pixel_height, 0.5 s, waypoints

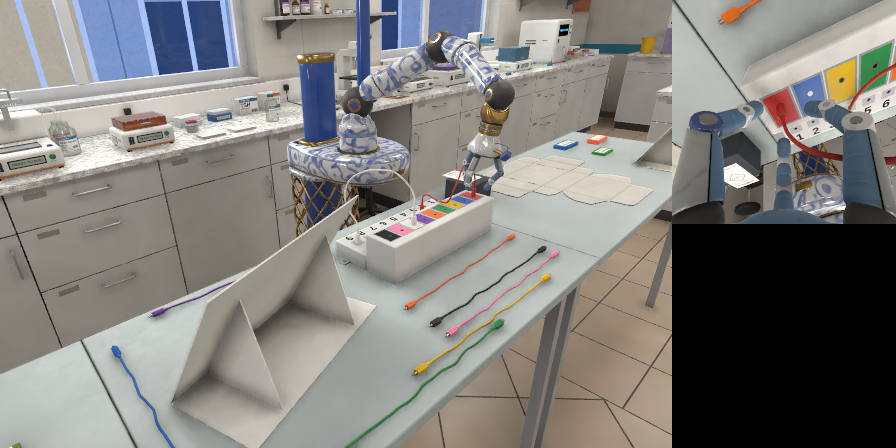R 384 447 1194, -16 99 3, -97 -17 20, 54, tips 0 -35 147, 30 17 147, -30 17 146. Base. Camera 593, -2 42 91, 100 4 0

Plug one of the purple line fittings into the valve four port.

R484172178500500500501t500500500i501500500m499501500 B500500500
